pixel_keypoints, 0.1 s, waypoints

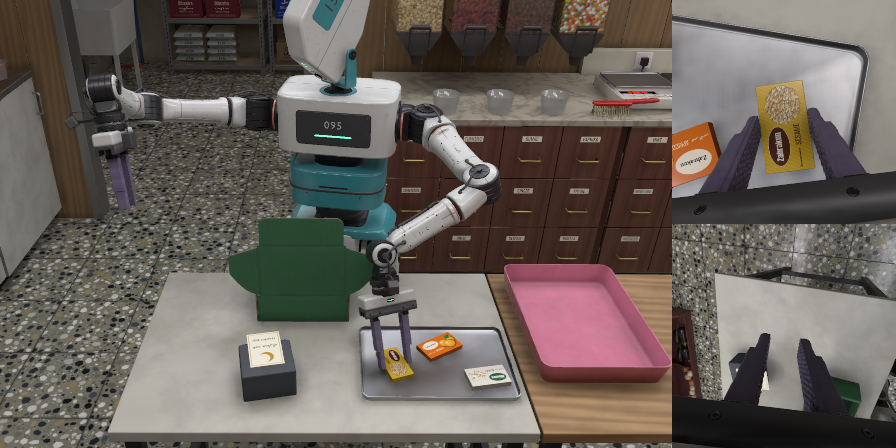R -479 -49 1492, 12 96 24, 4 -25 97, 32. L 139 323 1539, 13 98 12, -94 16 -29, 55. Base. Camera 1072, 1 -87 -50

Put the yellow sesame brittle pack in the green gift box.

R281390500288470500296463500 L551626499544704499570695498 B500500500
